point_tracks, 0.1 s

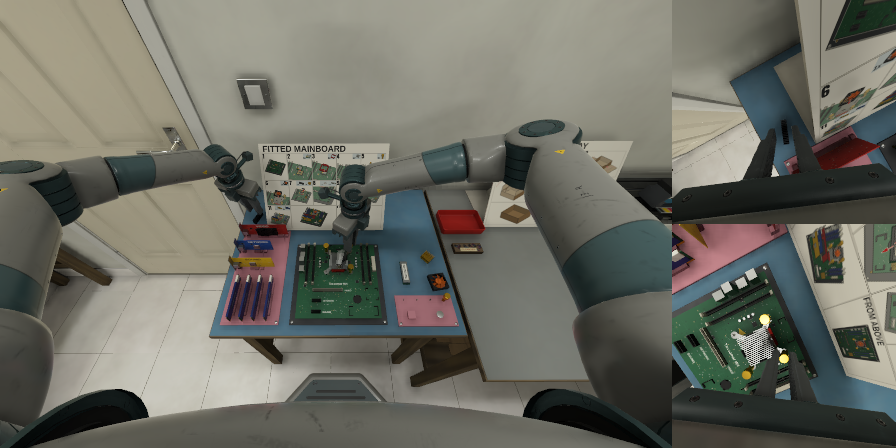R 44 65 772, 0 61 79, 55 -66 51, 17. L -294 -53 884, 7 44 89, 94 28 -21, 29. Base. Head 0 52. Camera 722, 0 -61 -79
0: (350.9, 220.0, 0.677)
1: (345.9, 247.8, 0.763)
2: (352.0, 239.6, 0.782)
10: (239.9, 189.6, 0.777)
11: (259.7, 210.1, 0.879)
12: (247.9, 206.5, 0.889)
base: (0.000, 0.000, 0.000)
head: (-0.001, 0.906)

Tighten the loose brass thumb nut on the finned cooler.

0: (351.0, 219.9, 0.678)
1: (344.5, 245.2, 0.769)
2: (353.6, 241.9, 0.776)
10: (240.0, 189.6, 0.777)
11: (259.8, 210.1, 0.879)
12: (247.9, 206.5, 0.889)
